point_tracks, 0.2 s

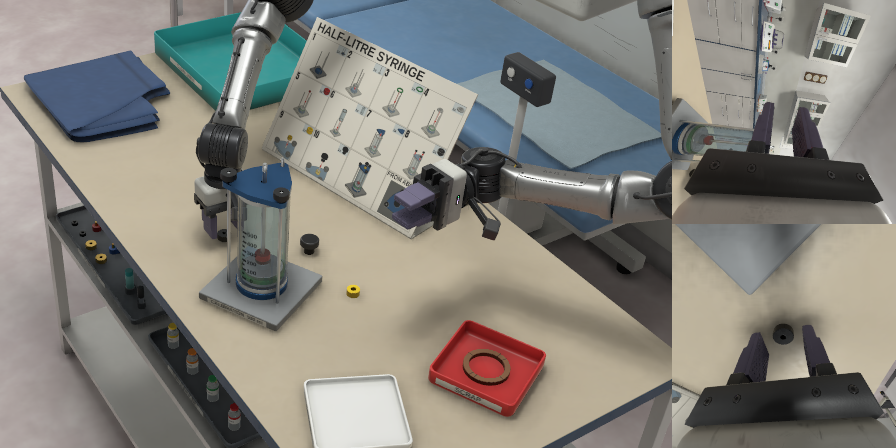R -209 1 1923, -6 80 59, -85 27 -45, 44. L 110 -22 1610, -77 34 -54, 6 -80 -59, 26. Base. Camera 1191, 6 -80 -59
0: (222.5, 170.0, 1.852)
1: (238.1, 219.0, 1.937)
2: (207.1, 228.3, 1.908)
10: (459.4, 184.3, 1.676)
11: (407.1, 197.0, 1.597)
12: (404.0, 220.8, 1.624)
base: (0.000, 0.000, 0.000)

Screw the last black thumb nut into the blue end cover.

0: (222.7, 178.7, 1.863)
1: (238.1, 227.1, 1.949)
2: (207.3, 236.4, 1.919)
10: (459.4, 184.3, 1.676)
11: (407.1, 197.0, 1.597)
12: (404.1, 220.7, 1.624)
